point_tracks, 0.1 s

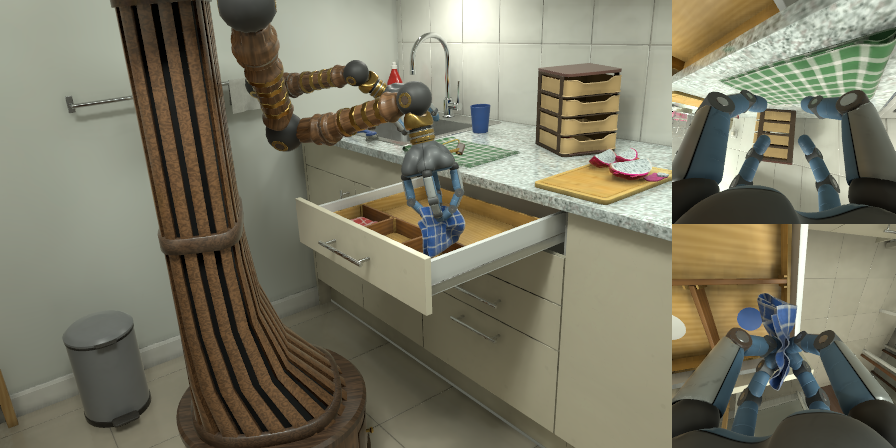R 245 -17 1381, 23 97 11, -25 17 -95, 5, tips 0 -14 174, 12 1 172, 2 11 172, -10 -5 171. L 295 -326 1899, 82 55 16, -41 37 83, 72, tips 0 46 179, 46 0 179, 0 -46 179, -46 0 179. Base. Camera 1413, -8 -93 -35
0: (427.5, 166.3, 1.367)
1: (438.4, 214.9, 1.393)
2: (437.6, 216.5, 1.369)
3: (0.000, -0.014, 0.174)
4: (0.012, 0.001, 0.172)
5: (0.002, 0.011, 0.172)
6: (-0.010, -0.005, 0.171)
10: (395.8, 101.9, 1.880)
11: (417.8, 130.4, 1.937)
12: (433.0, 116.0, 1.861)
13: (0.000, 0.046, 0.179)
14: (0.046, 0.000, 0.179)
15: (0.000, -0.046, 0.179)
16: (-0.046, 0.000, 0.179)
base: (0.000, 0.000, 0.000)

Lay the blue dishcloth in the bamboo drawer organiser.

0: (428.4, 168.0, 1.367)
1: (439.2, 216.7, 1.389)
2: (438.5, 218.1, 1.370)
3: (0.000, 0.005, 0.161)
4: (-0.016, 0.000, 0.152)
5: (0.000, -0.016, 0.152)
6: (0.015, 0.000, 0.152)
10: (395.9, 101.9, 1.880)
11: (417.9, 130.5, 1.937)
12: (433.1, 116.0, 1.860)
14: (0.045, 0.000, 0.179)
